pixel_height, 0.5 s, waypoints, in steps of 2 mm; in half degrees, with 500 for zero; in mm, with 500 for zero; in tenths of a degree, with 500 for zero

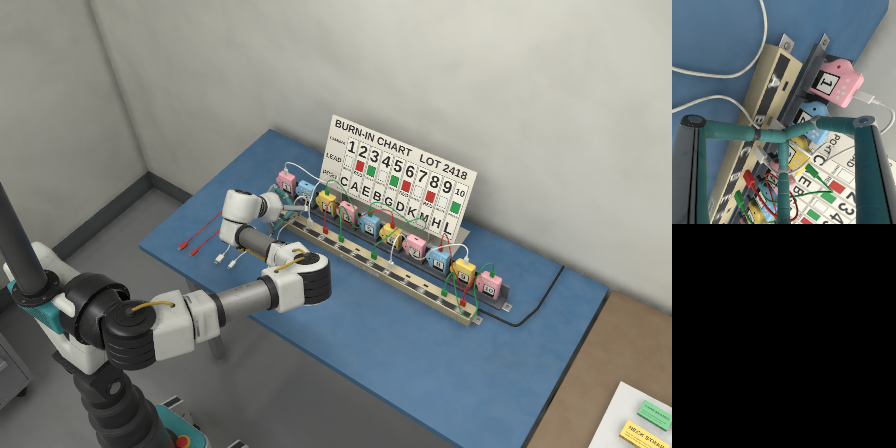R -173 1469 1340, 44 70 56, 48 -72 51, 0, tips 0 -3 164, 7 3 168, -7 3 167. Base. Camera 2300, -3 75 66, 100 4 0

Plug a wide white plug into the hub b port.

R298213407500500500501t500504498i490495493m510495494 B500500500
